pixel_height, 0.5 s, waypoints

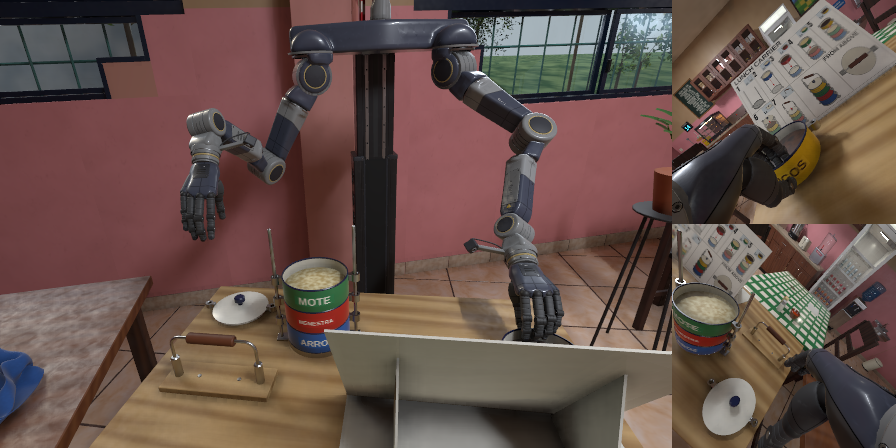R -288 298 755, 0 100 0, 4 0 -100, 96, tips 15 -12 123, 21 106 124, 4 106 125, -13 107 122, -28 104 102. L 357 484 579, -7 89 -45, 14 45 88, 20, tips 15 -29 124, 21 -64 125, 4 -64 125, -12 -65 121, -27 -67 109. Base. Camera 529, -2 38 93, 100 4 0

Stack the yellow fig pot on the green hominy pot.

R215223231500500500500t500500500 L524330045500500500482t500491500i500511500m500511500r500502500l500509501 B500500500
